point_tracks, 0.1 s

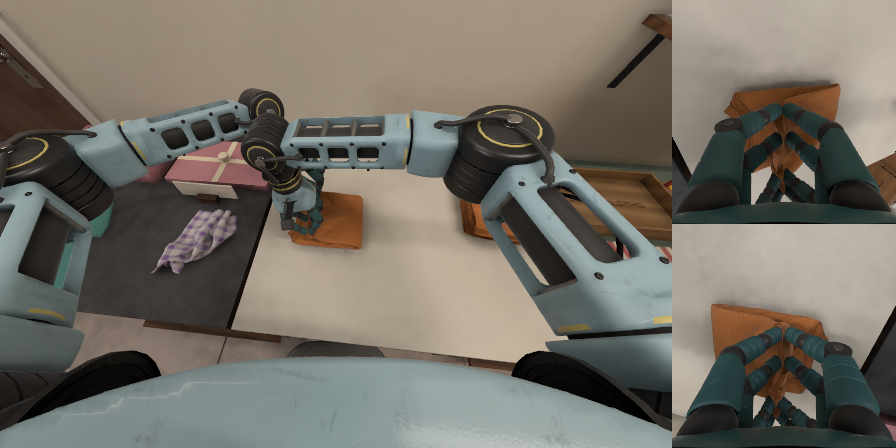R -66 -2 525, 17 55 82, -99 11 12, 0, tips 18 -8 132, 19 8 131, -19 8 130, -19 -9 132. L -56 -95 584, 38 53 76, 92 -14 -36, 0, tips 18 6 132, 19 -9 131, -19 -8 130, -19 9 132. Base. Head 0 57. Camera 513, 0 -54 -84
0: (289.7, 187.4, 0.427)
1: (310.9, 221.7, 0.524)
2: (302.6, 222.6, 0.526)
3: (0.018, -0.008, 0.132)
4: (0.019, 0.008, 0.131)
5: (-0.019, 0.008, 0.130)
6: (-0.019, -0.009, 0.132)
10: (288.9, 150.8, 0.493)
11: (316.9, 185.9, 0.580)
12: (310.0, 187.4, 0.587)
13: (0.018, 0.006, 0.132)
14: (0.019, -0.009, 0.131)
15: (-0.019, -0.008, 0.130)
16: (-0.019, 0.009, 0.132)
base: (0.000, 0.000, 0.000)
head: (0.001, 0.999)

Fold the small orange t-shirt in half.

0: (284.6, 191.8, 0.436)
1: (307.2, 224.3, 0.533)
2: (299.1, 225.2, 0.536)
3: (0.018, 0.026, 0.107)
4: (0.019, -0.035, 0.091)
5: (-0.019, -0.035, 0.092)
6: (-0.019, 0.036, 0.091)
10: (284.4, 155.4, 0.504)
11: (313.5, 188.8, 0.590)
12: (306.9, 190.4, 0.597)
13: (0.019, -0.030, 0.105)
14: (0.019, 0.035, 0.092)
15: (-0.019, 0.033, 0.093)
16: (-0.019, -0.036, 0.092)
